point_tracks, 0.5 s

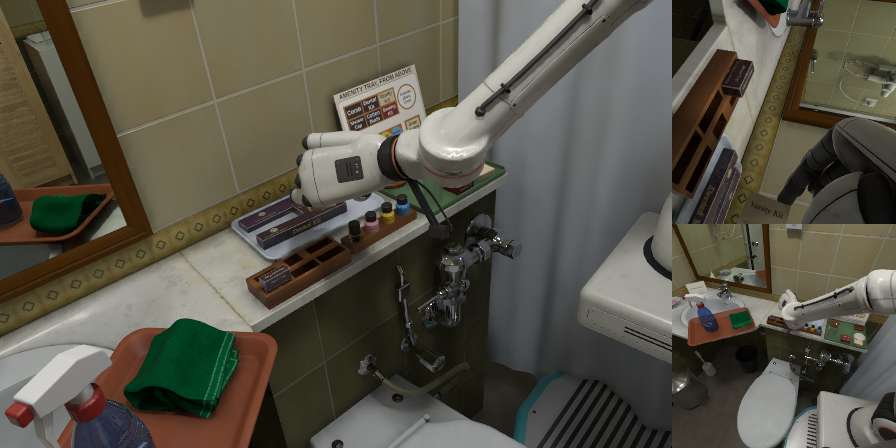R -26 -64 911, -21 -4 98, -96 18 -20, 26, tips 21 34 177, 21 98 178, 9 64 89, -14 61 80, -31 59 72. Base. Camera 577, -12 -83 -55
0: (334.3, 183.7, 0.794)
1: (332.8, 184.1, 0.916)
2: (307.4, 188.5, 0.907)
3: (0.021, 0.034, 0.177)
4: (0.021, 0.098, 0.178)
5: (0.009, 0.064, 0.089)
6: (-0.014, 0.061, 0.080)
7: (-0.031, 0.059, 0.072)
base: (0.000, 0.000, 0.000)

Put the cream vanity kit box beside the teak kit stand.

0: (348.5, 229.3, 0.794)
1: (324.4, 217.0, 0.907)
2: (308.9, 223.2, 0.896)
3: (0.022, 0.045, 0.175)
4: (0.023, 0.087, 0.176)
6: (-0.014, 0.061, 0.079)
